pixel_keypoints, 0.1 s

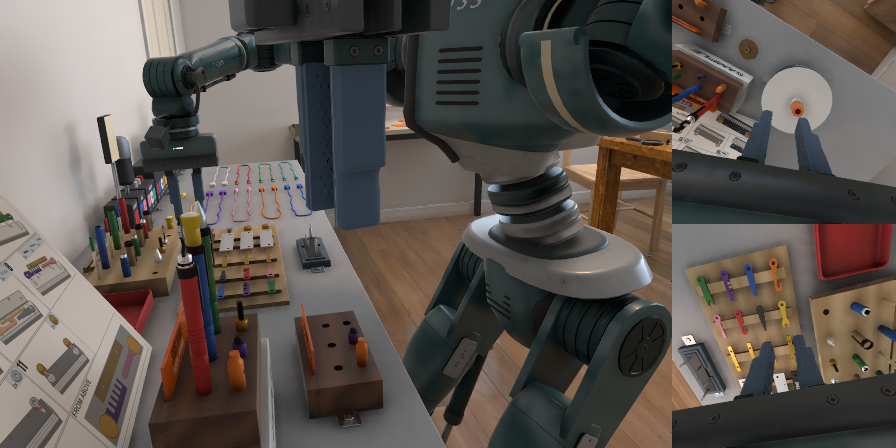R -239 -21 820, 6 95 31, -98 11 -17, 23. L 2 -15 253, 3 95 31, 41 27 -87, 27. Base. Camera 354, -5 -95 -30

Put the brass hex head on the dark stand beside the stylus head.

R326366548350469546324473546 L495098500 B500500500
